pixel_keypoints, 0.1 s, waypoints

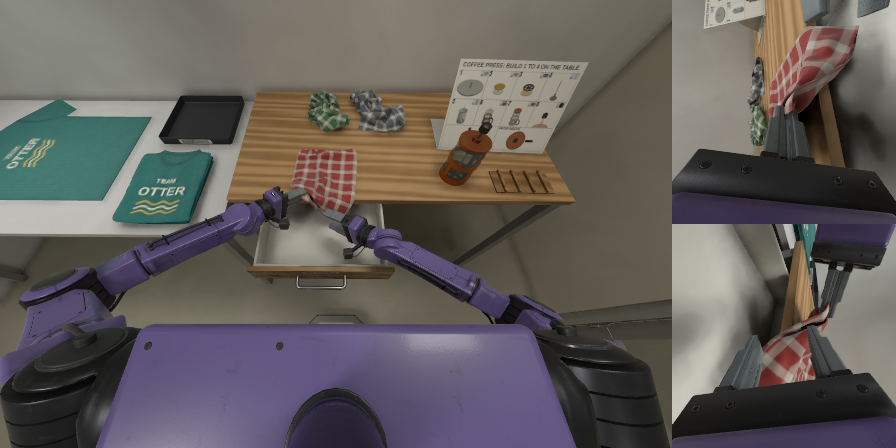R -16 -14 741, -78 -35 52, -24 -60 -77, 56. L -115 -101 735, 69 -44 58, -23 63 74, 3. Base. Head 0 62. Camera 1523, 0 -47 -88

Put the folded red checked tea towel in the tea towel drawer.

R525513500498502500492481500 L432473495464454491464449501 B501500500 E500499
